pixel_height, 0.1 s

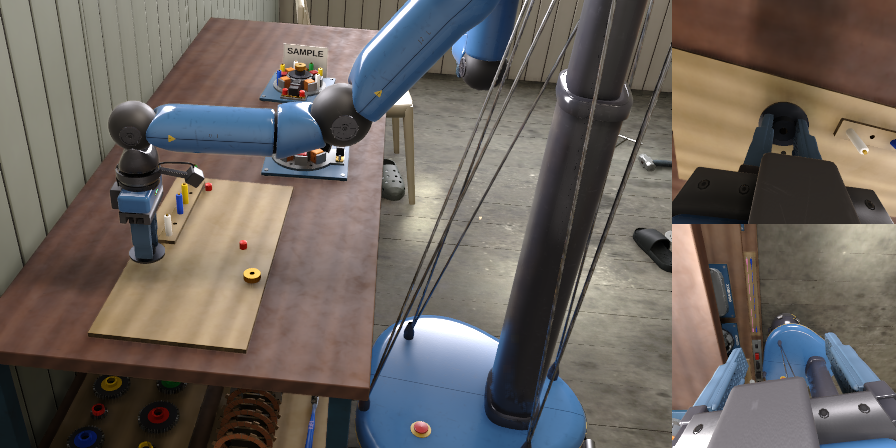R 303 675 1756, 0 100 0, 99 0 12, 94. L -285 718 995, -1 100 -1, 2 1 100, 26. Base. Camera 783, 3 55 83, 100 -5 0

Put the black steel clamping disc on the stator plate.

R439070108500500500500 L168218085500500500474 B500500500
